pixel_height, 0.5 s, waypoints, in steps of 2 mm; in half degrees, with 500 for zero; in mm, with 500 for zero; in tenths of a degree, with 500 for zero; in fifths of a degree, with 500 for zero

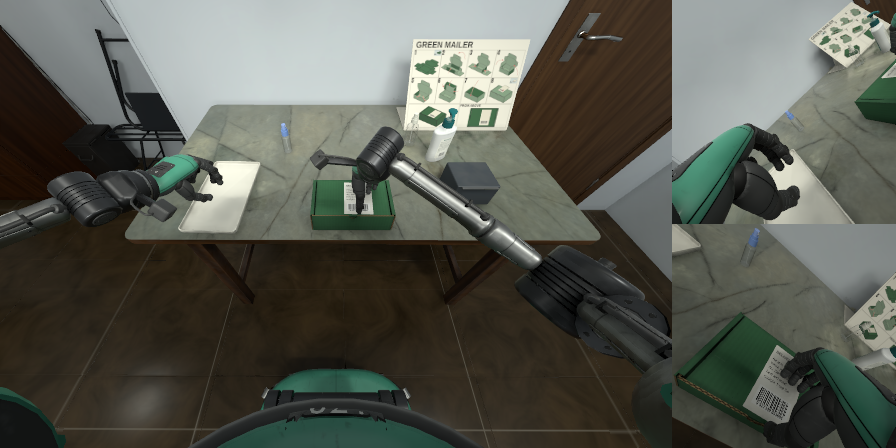R 58 430 407, 0 100 -8, 2 8 100, 58, tips 15 13 125, 22 88 125, 4 85 125, -13 81 122, -27 83 109. L -293 380 396, 13 91 40, -30 42 -86, 26, tips 15 -26 124, 24 -68 126, 6 -67 125, -10 -40 66, -21 -39 59. Base. Head 0 45. Camera 1281, 0 79 61, 100 0 0

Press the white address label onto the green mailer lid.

R357190418509500500494t500500500i499493501m500495500r500500500l500499500 L210187451500500500501t500500500i500499499m500500500r500500500l501500500 B500500500
